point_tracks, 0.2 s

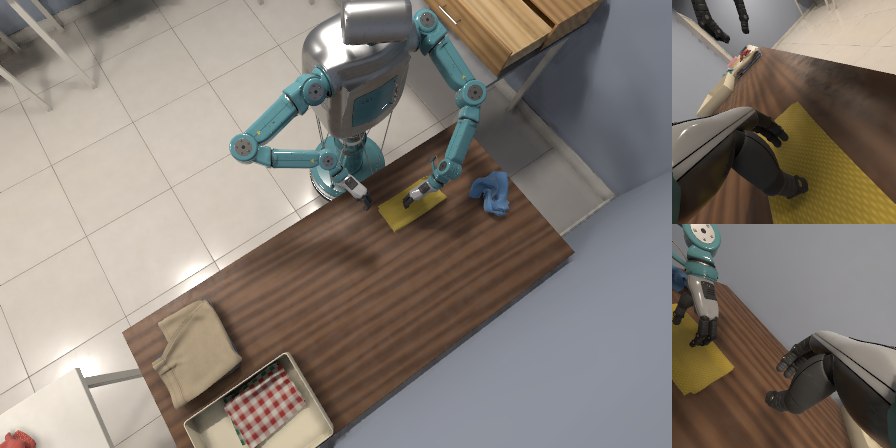R 98 -83 1378, 24 50 83, 68 53 -51, 33, tips 15 23 124, 21 70 126, 4 71 125. L 328 -105 1544, -2 29 96, 83 -53 18, 62, tips 15 -8 124, 21 -85 125, 4 -85 125. Base. Camera 1487, 0 -29 -96
0: (354.7, 182.3, 1.278)
1: (356.1, 197.7, 1.391)
2: (366.1, 204.6, 1.364)
3: (0.015, 0.023, 0.124)
4: (0.021, 0.070, 0.126)
5: (0.004, 0.071, 0.125)
10: (419.3, 187.2, 1.429)
11: (420.1, 193.2, 1.551)
12: (404.8, 203.1, 1.536)
13: (0.015, -0.008, 0.124)
14: (0.021, -0.085, 0.125)
15: (0.004, -0.085, 0.125)
base: (0.000, 0.000, 0.000)

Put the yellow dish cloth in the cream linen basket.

0: (354.7, 182.3, 1.278)
1: (356.0, 197.6, 1.392)
2: (366.1, 204.6, 1.364)
3: (0.015, 0.022, 0.125)
10: (418.0, 189.1, 1.445)
11: (419.0, 195.0, 1.567)
12: (403.9, 204.8, 1.553)
13: (0.015, -0.009, 0.124)
